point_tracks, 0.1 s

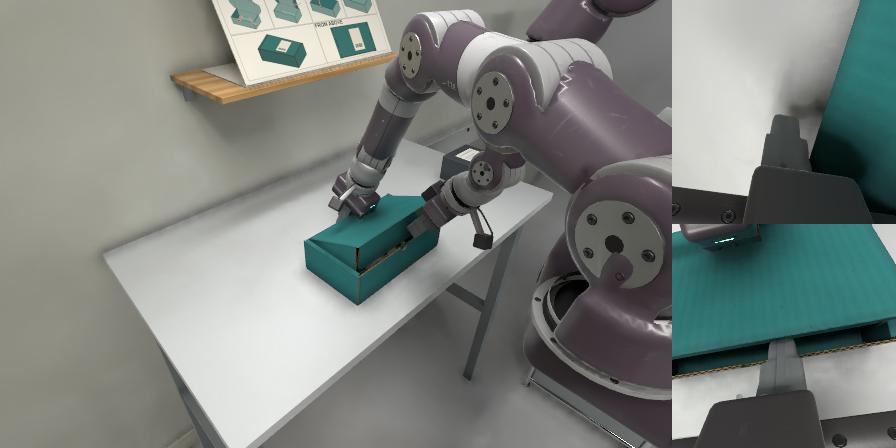R 163 10 784, -39 42 82, 73 -40 56, 0. L 18 -10 910, -26 58 77, 64 71 -31, 0. Base. Camera 1466, -2 -82 -58
0: (453.0, 199.9, 0.686)
1: (412.2, 229.9, 0.779)
2: (418.2, 225.8, 0.790)
10: (358.3, 185.8, 0.817)
11: (345.3, 221.9, 0.907)
12: (339.8, 216.0, 0.913)
base: (0.000, 0.000, 0.000)

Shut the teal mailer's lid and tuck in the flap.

0: (459.2, 193.7, 0.670)
1: (416.4, 224.9, 0.763)
2: (422.8, 220.7, 0.774)
10: (357.2, 189.7, 0.823)
11: (344.2, 225.3, 0.913)
12: (337.8, 218.2, 0.920)
